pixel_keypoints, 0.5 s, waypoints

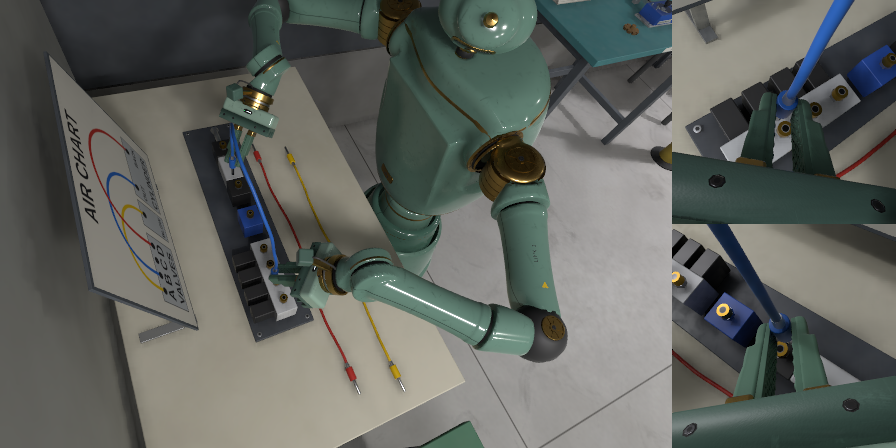R -221 -141 909, -39 91 18, -92 -40 3, 14. L -109 96 798, -80 6 59, 33 -79 52, 14. Base. Camera 875, 18 -50 -85

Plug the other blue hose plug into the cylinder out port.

R419327502404408502396402502 L493572505446564500442577509 B500500500
